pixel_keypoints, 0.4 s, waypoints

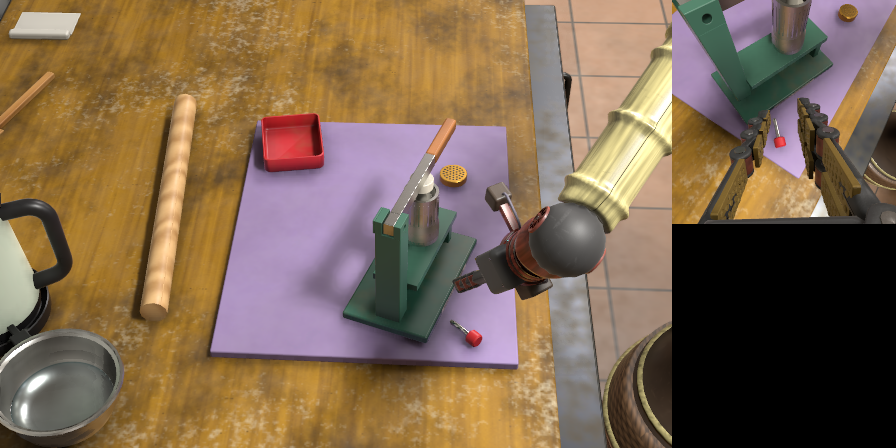R 188 69 1491, -23 19 95, 86 -41 29, 32. Camera 1224, -3 -73 -69

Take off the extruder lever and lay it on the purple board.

R644421499605497494643489490
